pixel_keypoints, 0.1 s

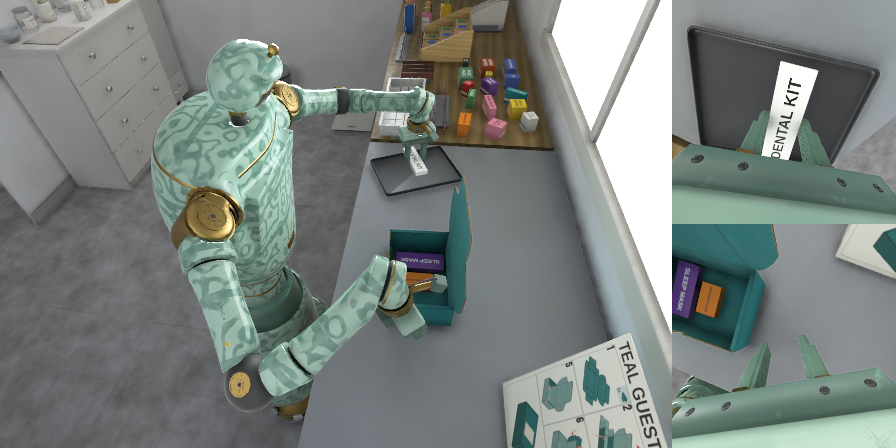R 158 210 864, 36 54 76, 39 65 -65, 39. L 265 -220 1391, 7 70 72, -98 19 -9, 39. Base. Camera 927, -7 -70 -72

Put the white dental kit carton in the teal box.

R560614500 L580359484570408483584403486 B500500500
